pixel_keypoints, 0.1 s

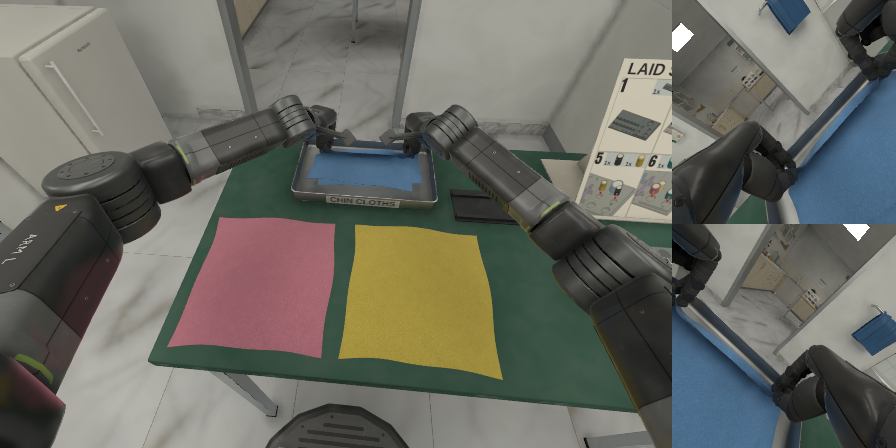R 180 -182 751, 3 36 93, -7 -93 36, 0, tips 16 36 123, 24 46 124, 6 44 123, -10 43 56, -22 42 51. L -23 -199 766, 4 36 93, -34 88 -33, 0, tips 18 -31 123, 22 -44 124, 4 -35 119, -10 -43 56, -22 -42 51. Base. Head 6 49. Camera 516, 0 -62 -78

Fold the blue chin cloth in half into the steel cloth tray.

R583339520572393517571383517t504532484i494486493m498487491r500499500l500500500 L487330518489385516492375516t501470487i495514493m499503498r500500500l500500500 B500500500 E501500
